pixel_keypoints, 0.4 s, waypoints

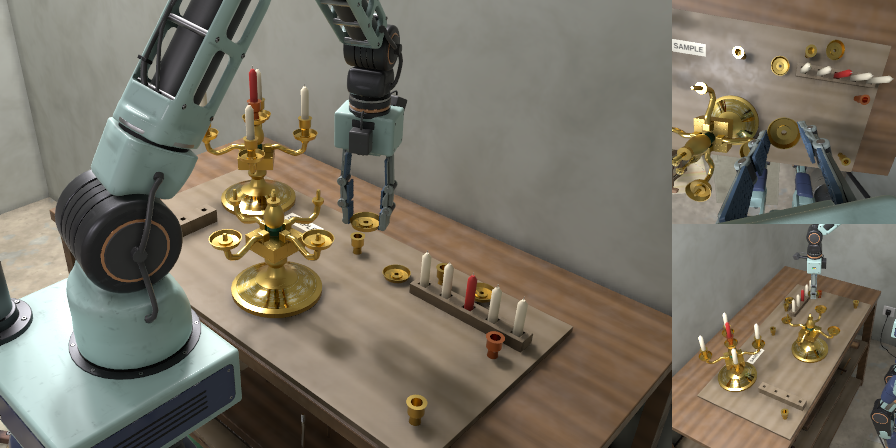R 50 -18 1180, -1 86 51, 94 18 -29, 49. Base. Camera 1613, 1 -86 -51

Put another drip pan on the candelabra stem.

R452319519436415516471424521 B500500500
